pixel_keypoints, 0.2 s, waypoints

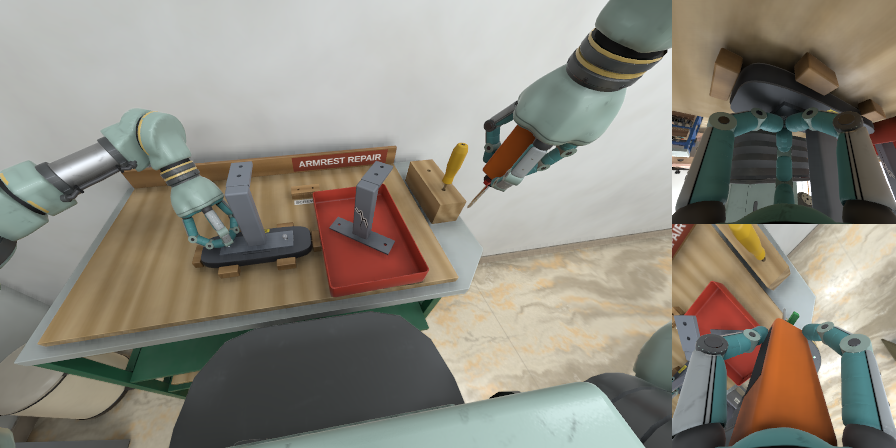R 266 -87 368, 4 43 90, 49 78 -39, 41, tips 0 -28 145, 28 16 146, -23 12 146. L -235 43 509, 35 84 40, 32 -51 79, 5, tips 0 11 132, 9 -5 133, -9 -5 133. Base. Head -8 48. Camera 1316, 0 -67 -75

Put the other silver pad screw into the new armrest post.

R734312497656401490678431506t499529485i462478476m537480473 L360456505394525499389532510t500499499i500500499m501500499 B500500500
